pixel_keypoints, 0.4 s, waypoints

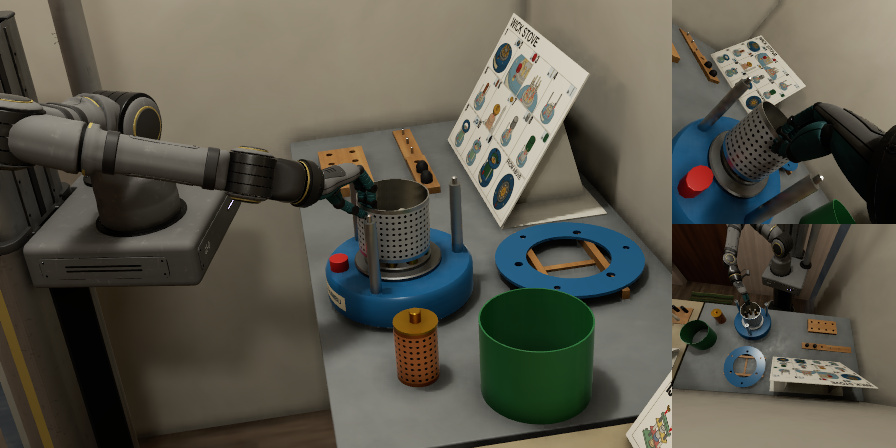R 39 -20 1262, 45 65 62, 70 -69 21, 0, tips 13 36 104, 20 46 105, 6 45 106. Base. Camera 734, -10 -88 -46

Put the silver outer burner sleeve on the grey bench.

R487391499518484499531468499t502515493i498491496m498489493 B500500500
